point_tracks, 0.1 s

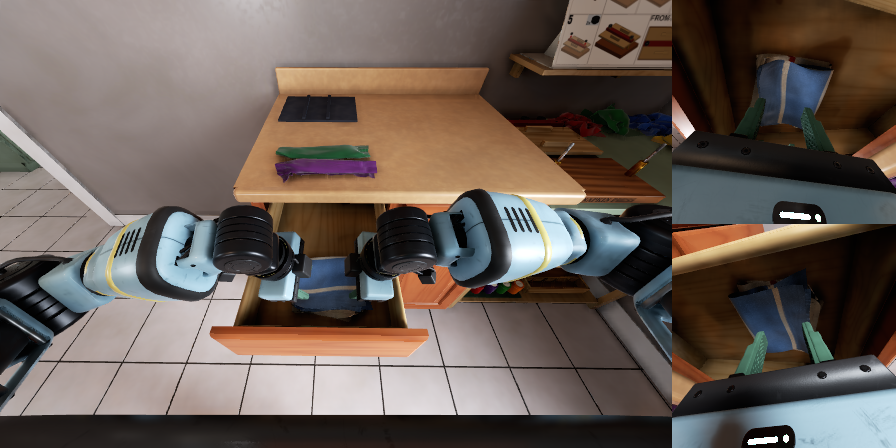R 39 119 472, -25 46 85, 1 88 -48, 50. L -66 118 468, 25 46 85, 5 -88 46, 51. Base. Head 0 49. Camera 1256, 0 -66 -75
0: (376.5, 261.2, 0.370)
1: (352.8, 263.3, 0.489)
2: (354.3, 296.3, 0.456)
10: (276.3, 261.1, 0.366)
11: (305.2, 262.9, 0.484)
12: (301.1, 296.9, 0.451)
base: (0.000, 0.000, 0.000)
head: (0.001, 0.848)

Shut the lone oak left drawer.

0: (376.8, 260.3, 0.367)
1: (352.9, 262.8, 0.485)
2: (354.4, 296.0, 0.452)
10: (275.6, 259.9, 0.361)
11: (304.9, 262.1, 0.480)
12: (300.8, 296.4, 0.447)
head: (0.003, 0.848)
